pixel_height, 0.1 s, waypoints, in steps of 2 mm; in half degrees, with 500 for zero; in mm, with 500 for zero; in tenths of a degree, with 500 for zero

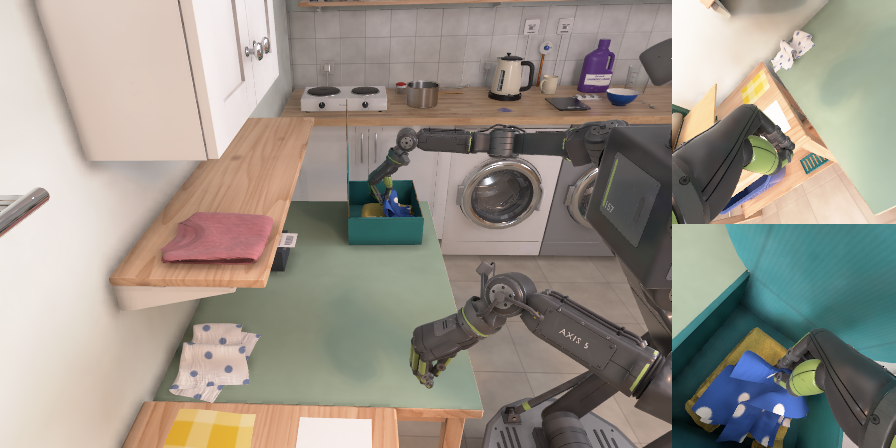R 142 712 1351, 17 99 -1, -98 17 4, 0, tips 15 40 124, 22 52 126, 2 48 125, -12 47 122, -28 85 110. L 157 651 570, 0 100 -1, 99 0 -12, 0, tips 14 -40 123, 22 -49 125, 4 -49 125, -13 -51 121, -28 -53 109. Base. Camera 1625, -1 51 86, 100 3 0

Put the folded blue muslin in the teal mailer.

R377202451501500506501t506539478i496474487m503490494r500501500 L430369486500501500500t501497499i499499500m500500500r500500500l500499500 B500500500
